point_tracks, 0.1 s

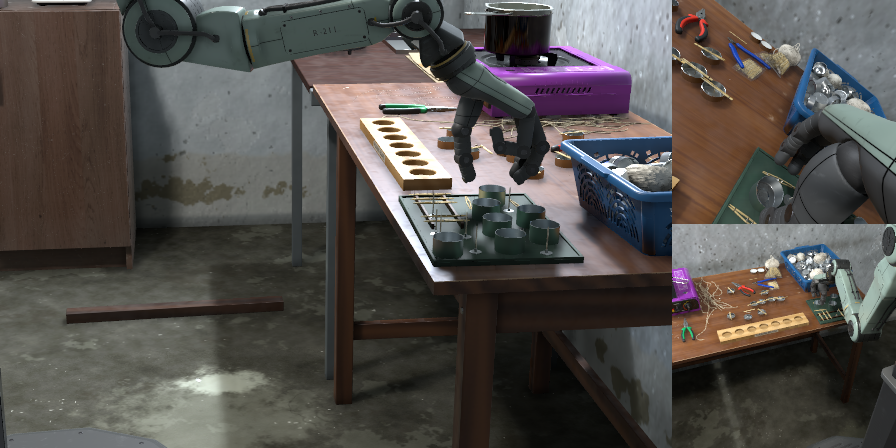R 225 -77 1592, -1 95 32, 99 -2 10, 51, tips 20 21 149, 31 91 150, 8 91 150, -13 48 80. Camera 480, 1 -95 -31
0: (497.9, 85.4, 1.554)
1: (468.4, 169.1, 1.589)
2: (517.3, 168.4, 1.596)
3: (0.020, 0.021, 0.149)
4: (0.031, 0.091, 0.150)
5: (0.008, 0.091, 0.150)
6: (-0.013, 0.048, 0.080)

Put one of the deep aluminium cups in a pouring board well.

0: (497.6, 94.5, 1.559)
1: (468.2, 177.8, 1.593)
2: (517.1, 177.0, 1.600)
4: (0.030, 0.091, 0.150)
6: (-0.014, 0.048, 0.080)
